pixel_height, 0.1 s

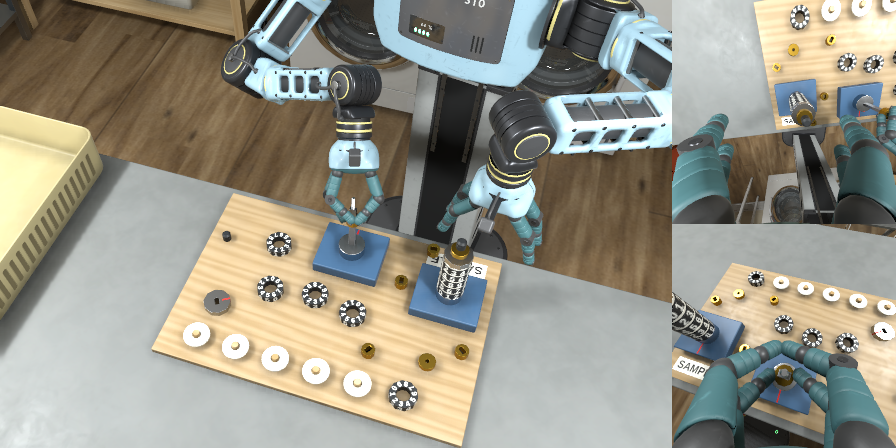R 32 961 718, 0 75 -66, -100 0 0, 0, tips 19 -8 127, 19 4 125, -19 17 130, -19 -17 130. L 229 848 608, 0 100 0, -90 0 44, 112, tips 19 66 131, 19 -66 131, -19 -66 131, -19 66 131. Camera 1111, 0 81 59, 100 0 0

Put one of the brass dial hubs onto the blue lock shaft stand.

R352231110t500508497i500489494m500473487r500527487 L489231263500500500500
